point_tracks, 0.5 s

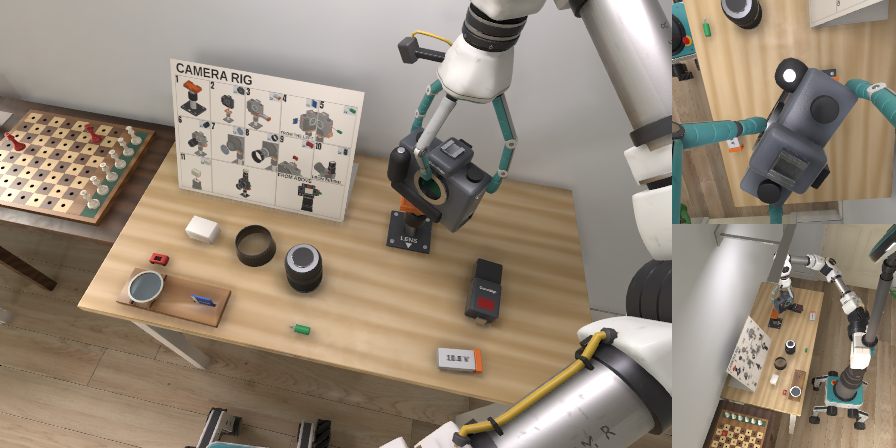R 156 -87 574, -4 56 82, 75 -53 40, 113, tips 0 -25 195, 75 32 201, -75 32 201. Base. Camera 767, 2 -53 -85
0: (462.6, 100.3, 0.475)
1: (408.0, 187.2, 0.548)
2: (464.2, 146.4, 0.601)
3: (0.000, -0.025, 0.195)
4: (0.075, 0.032, 0.201)
5: (-0.075, 0.032, 0.201)
base: (0.000, 0.000, 0.000)

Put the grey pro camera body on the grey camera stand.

0: (462.5, 87.9, 0.514)
1: (428.9, 175.9, 0.582)
2: (448.0, 129.6, 0.644)
3: (0.000, -0.010, 0.190)
4: (0.013, 0.013, 0.200)
5: (-0.012, 0.013, 0.200)
